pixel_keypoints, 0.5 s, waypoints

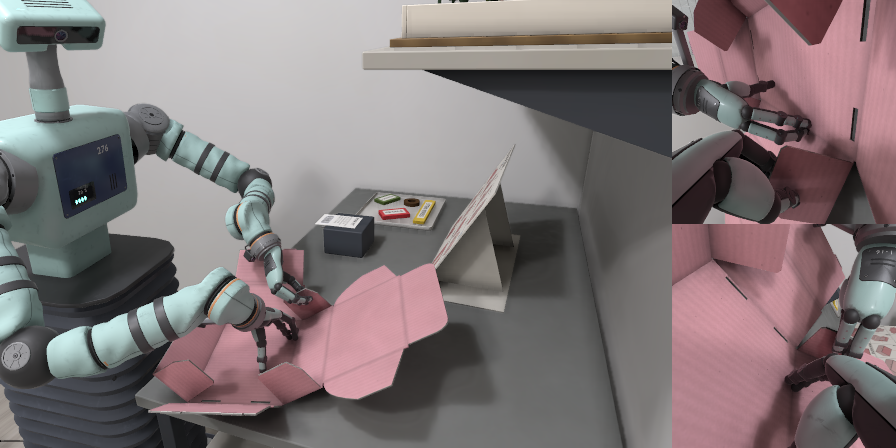R -111 240 903, 23 92 31, 43 -39 81, 81, tips 13 -10 102, 17 90 104, 5 91 105. L -62 149 970, 79 55 25, 10 -53 84, 0, tips 11 -37 103, 17 -46 105, 4 -46 106. Base. Camera 578, -3 -92 -39

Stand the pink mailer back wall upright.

R426617506428723507455679500t504504500i501498501m493488502 L415571484464605504465614504t509466478i499526485m501519488 B500500500
